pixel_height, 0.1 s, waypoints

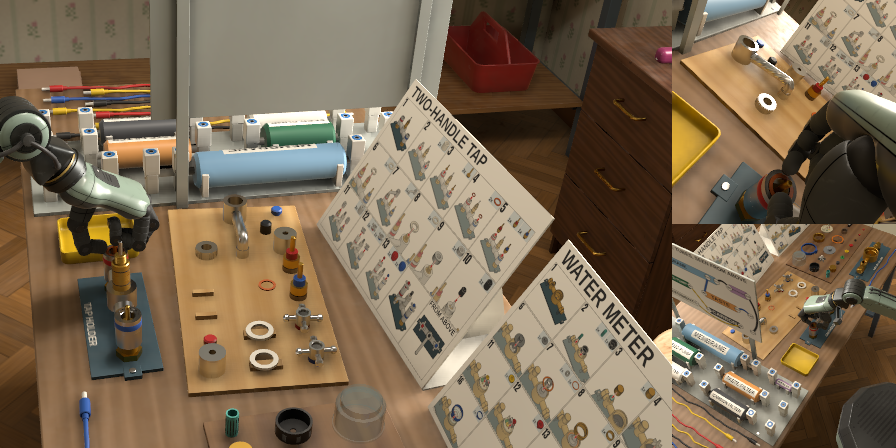R -246 854 1176, 0 100 0, 93 0 38, 11, tips 22 34 129, 24 75 131, 8 53 81, -13 50 72. Base. Camera 929, 5 55 83, 100 -9 0

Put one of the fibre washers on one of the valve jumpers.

R115251076500499500506t500495500i499506500m500500505r500499504 B499500500
